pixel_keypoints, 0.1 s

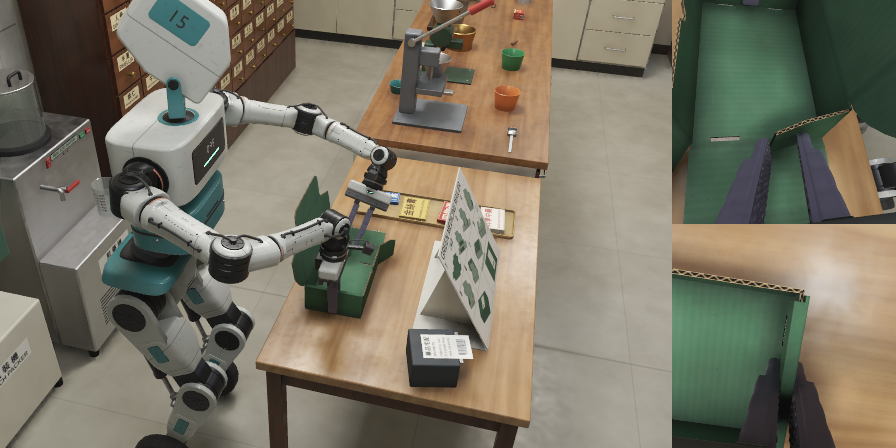R -6 213 1798, -1 82 57, -24 56 -80, 9. L 40 50 1989, -38 93 -1, -93 -38 2, 26. Base. Camera 2033, 2 -82 -58

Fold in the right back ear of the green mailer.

R497571502497620500495628504 L531480480506531485517540486 B500500500
